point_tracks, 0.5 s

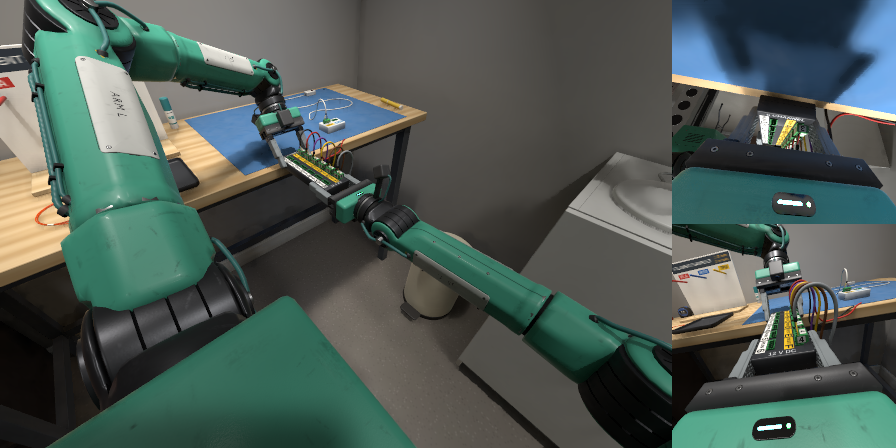R -20 -100 637, -65 -52 55, 76 -43 49, 70. L -107 -173 710, 38 90 19, 76 -43 49, 70. Camera 1210, 0 -75 -66
0: (362.5, 205.1, 0.570)
1: (311.5, 187.7, 0.615)
2: (340.8, 174.4, 0.659)
10: (275.2, 113.2, 0.687)
11: (308.3, 152.7, 0.732)
12: (279.9, 163.1, 0.688)

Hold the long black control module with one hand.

0: (362.9, 205.2, 0.569)
1: (313.5, 187.0, 0.616)
2: (339.5, 175.2, 0.656)
10: (274.8, 111.4, 0.684)
11: (310.1, 150.3, 0.732)
12: (277.2, 162.5, 0.682)
